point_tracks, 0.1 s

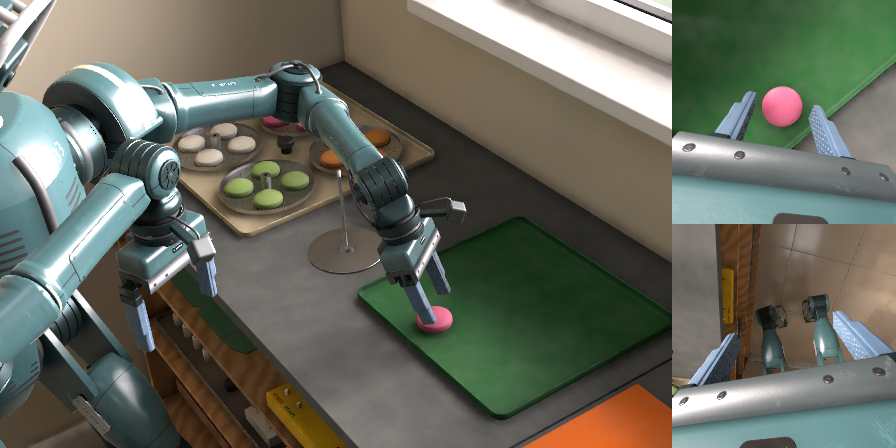R -197 110 1364, 9 83 56, -55 51 -67, 110. L 146 115 1636, 40 83 40, -36 54 -76, 64. Base. Camera 1824, -9 -83 -55
0: (159.1, 231.9, 1.298)
1: (209.0, 283.2, 1.408)
2: (141.3, 342.0, 1.321)
10: (403.4, 233.7, 1.588)
11: (425.1, 317.3, 1.604)
12: (441.5, 283.6, 1.668)
base: (0.000, 0.000, 0.000)

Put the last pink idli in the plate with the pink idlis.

0: (159.2, 231.9, 1.298)
1: (209.1, 283.2, 1.408)
2: (141.5, 342.0, 1.321)
10: (403.2, 237.8, 1.592)
11: (424.8, 321.2, 1.608)
12: (441.2, 287.5, 1.672)
